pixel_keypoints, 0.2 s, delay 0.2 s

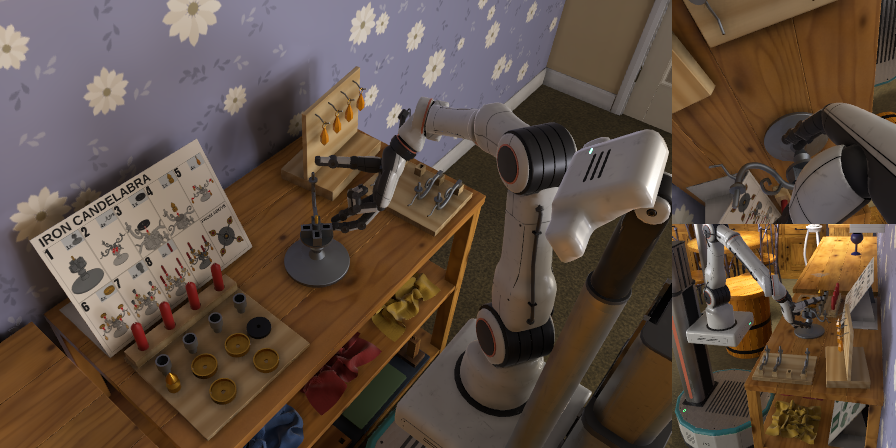R -12 -74 1459, -97 19 14, 23 86 44, 136, tips 22 -16 175, 33 146 178, 9 149 178, -14 57 94, -30 55 85. Base. Camera 1154, 1 -69 -72

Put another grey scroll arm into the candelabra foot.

R551422488494402500510477492t500518502i500489501m500486500r500500500l500500500
